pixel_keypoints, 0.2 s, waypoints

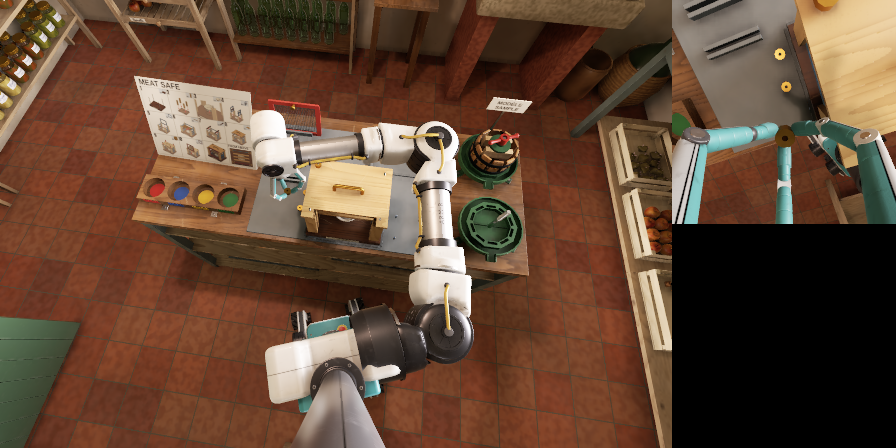R -154 -104 962, -1 35 94, 53 80 -30, 16, tips 0 -14 198, 13 8 199, -12 7 199. Base. Camera 1076, 0 -36 -93

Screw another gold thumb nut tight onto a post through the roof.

R456430449458458451464462459t500509497i487492495m513493495 B500500500
